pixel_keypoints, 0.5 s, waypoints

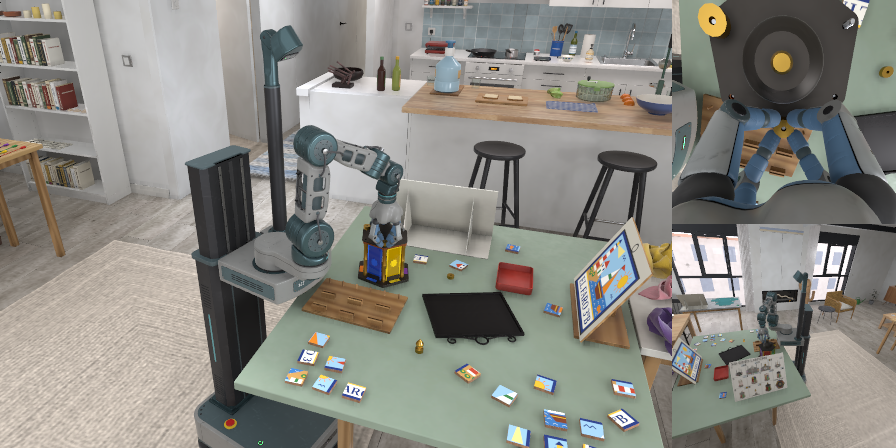R 165 56 1711, 1 84 54, 63 41 -66, 19, tips 0 -19 155, 19 0 155, 0 19 155, -20 0 155. Base. Camera 1801, 0 -89 -45

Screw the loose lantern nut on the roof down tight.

R549473501543516501553525495t500499500i501500500m500501500r499500500 B500500500
